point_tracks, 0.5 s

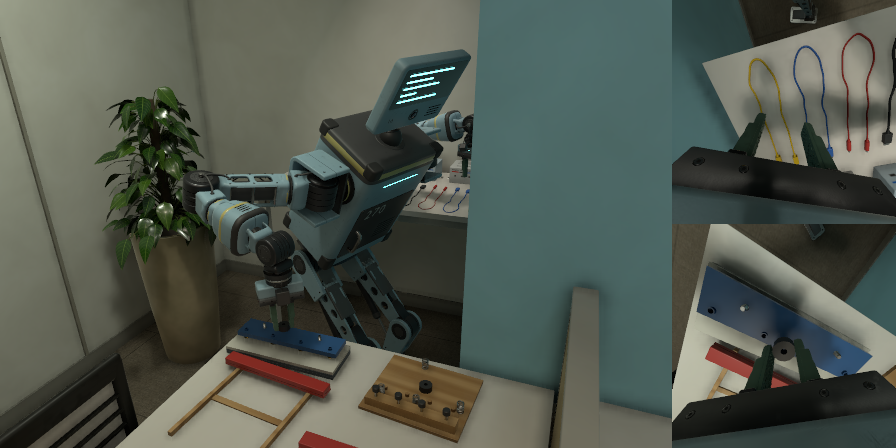R -131 250 1280, 6 93 37, 95 -16 26, 29. L 531 -190 2007, 5 92 39, -61 -28 74, 50. Base. Camera 1547, -5 -92 -38
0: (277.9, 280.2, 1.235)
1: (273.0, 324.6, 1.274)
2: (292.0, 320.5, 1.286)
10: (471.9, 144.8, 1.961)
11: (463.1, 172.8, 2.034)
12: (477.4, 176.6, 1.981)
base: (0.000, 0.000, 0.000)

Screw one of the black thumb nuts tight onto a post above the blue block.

0: (261.1, 277.8, 1.260)
1: (259.3, 321.5, 1.298)
2: (272.8, 317.2, 1.313)
10: (472.0, 144.8, 1.961)
11: (463.1, 172.8, 2.033)
12: (477.4, 176.6, 1.981)
